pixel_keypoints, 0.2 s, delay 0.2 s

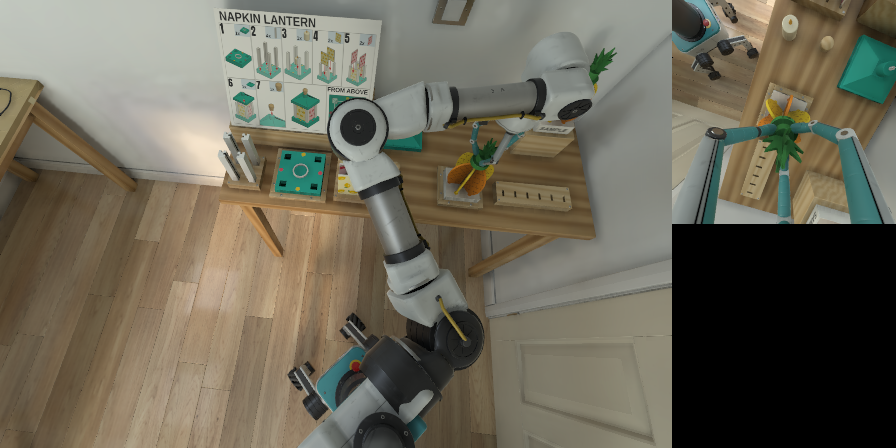R 383 -176 828, 0 36 93, 28 -90 34, 25, tips 0 -19 198, 16 8 198, -17 10 199. Base. Camera 894, 0 -36 -93

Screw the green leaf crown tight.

R669354500640401507651395494t500508498i487496496m513490495 B500500500
